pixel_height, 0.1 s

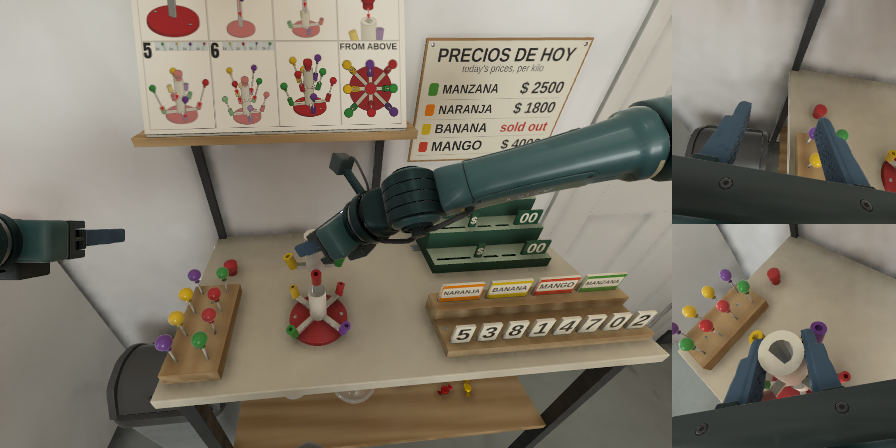R -42 298 367, -62 66 43, 58 1 81, 33. L -371 260 339, 1 57 82, 100 0 -2, 60. Base. Head -5 35. Camera 498, 0 58 82, 100 0 0

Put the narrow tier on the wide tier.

R311248187500500500493 L092235238 B500500500
